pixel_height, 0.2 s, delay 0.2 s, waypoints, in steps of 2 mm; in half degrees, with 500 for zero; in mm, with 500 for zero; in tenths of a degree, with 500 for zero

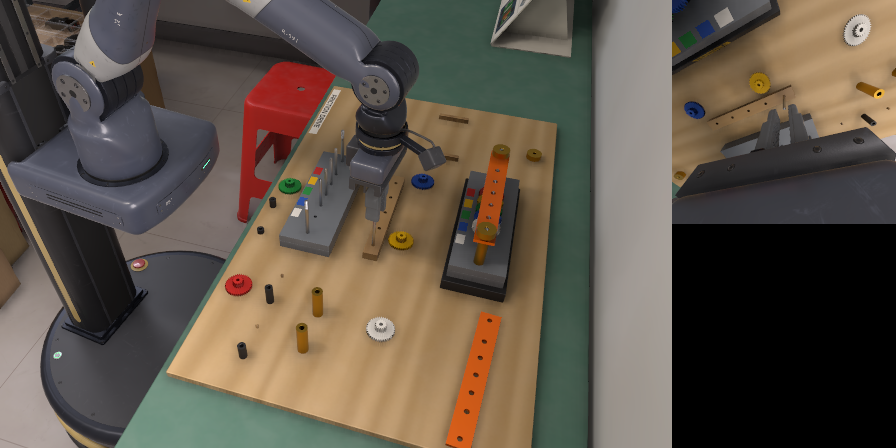R 62 614 664, 0 100 0, -40 0 -92, 16. Base. Camera 1521, 0 70 72, 100 0 0

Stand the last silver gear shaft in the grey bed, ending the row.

R374213447500500500500
